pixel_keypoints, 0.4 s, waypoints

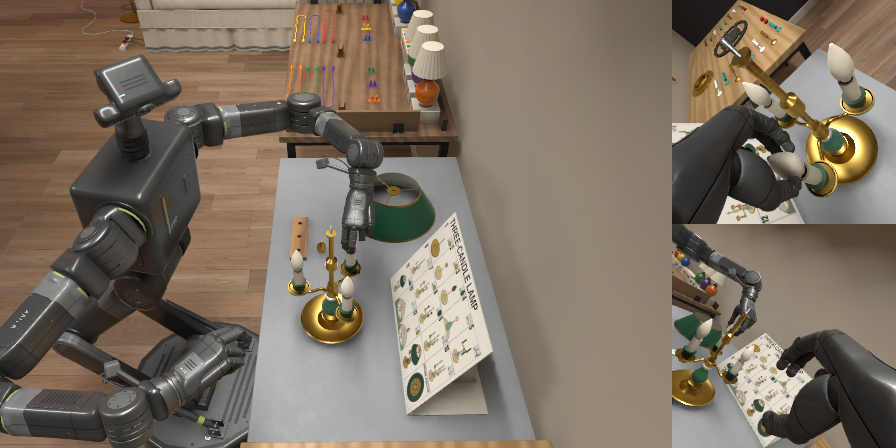R -191 243 992, 43 23 87, 51 -86 -3, 49, tips 15 15 124, 24 79 125, 6 78 125, -10 40 66, -22 39 60. L 37 42 1353, -1 72 69, 15 -68 72, 25, tips 15 -27 124, 24 -68 125, 6 -68 126, -10 -41 59, -22 -41 53. Base. Camera 1197, 0 -73 -69

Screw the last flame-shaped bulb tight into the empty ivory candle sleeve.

R353693500t500500500i500500500m500500500r500500500l500500500 L516470500517519494511529504t500490498i499504500m500506498r500500499l501500500 B500500500
